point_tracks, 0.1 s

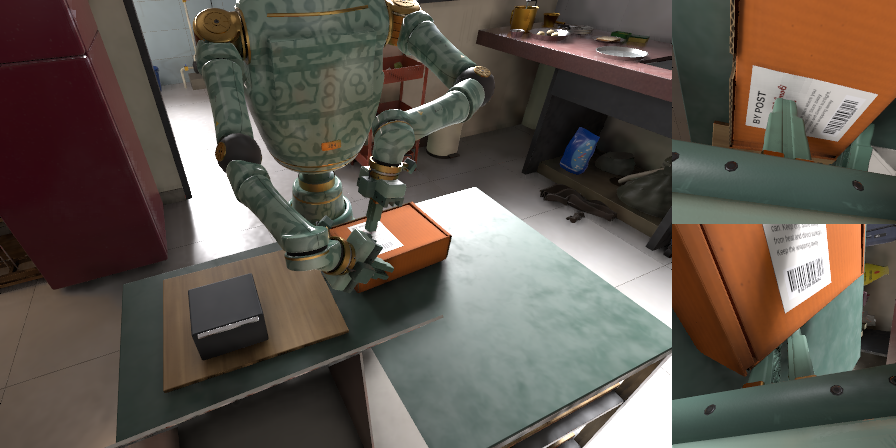R 99 95 755, 71 27 65, 54 -80 -26, 9. L 79 3 827, -16 87 47, 46 48 -75, 0. Base. Camera 1412, -2 -79 -61
0: (342.5, 257.6, 0.676)
1: (379.3, 275.1, 0.758)
2: (387.4, 264.3, 0.751)
10: (382.1, 174.2, 0.771)
11: (372.7, 226.5, 0.819)
12: (367.9, 222.1, 0.834)
base: (0.000, 0.000, 0.000)

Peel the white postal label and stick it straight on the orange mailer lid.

0: (342.8, 257.9, 0.677)
1: (379.4, 275.2, 0.760)
2: (387.7, 264.2, 0.752)
10: (387.0, 179.7, 0.758)
11: (377.5, 232.5, 0.807)
12: (372.6, 227.9, 0.822)
